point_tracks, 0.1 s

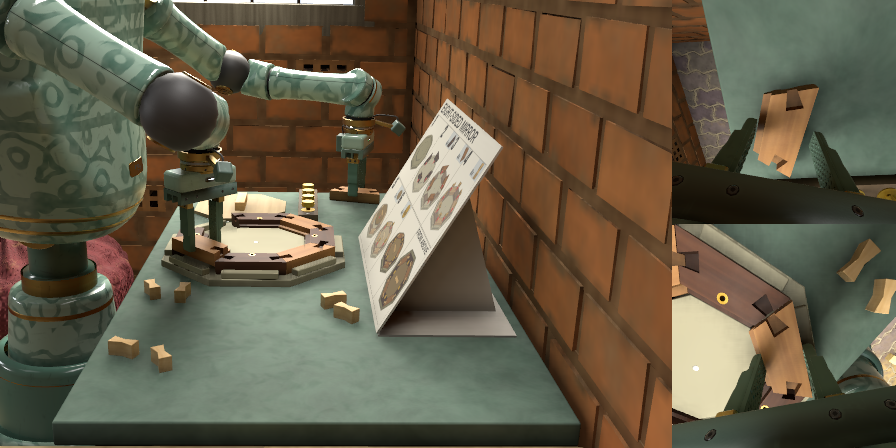R -217 26 1295, -2 95 30, -69 20 -70, 42. L 45 -81 1734, -3 95 30, -25 28 -93, 60. Base. Camera 1284, 2 -96 -29
0: (199.4, 167.2, 1.260)
1: (216.4, 235.1, 1.317)
2: (186.0, 243.3, 1.274)
10: (357.5, 131.3, 1.699)
11: (351.4, 190.2, 1.697)
12: (359.7, 181.5, 1.771)
base: (0.000, 0.000, 0.000)

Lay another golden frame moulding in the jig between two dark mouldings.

0: (199.5, 173.2, 1.261)
1: (214.1, 241.3, 1.315)
2: (188.7, 248.3, 1.279)
10: (357.3, 132.8, 1.700)
11: (351.3, 191.6, 1.699)
12: (359.6, 182.8, 1.773)
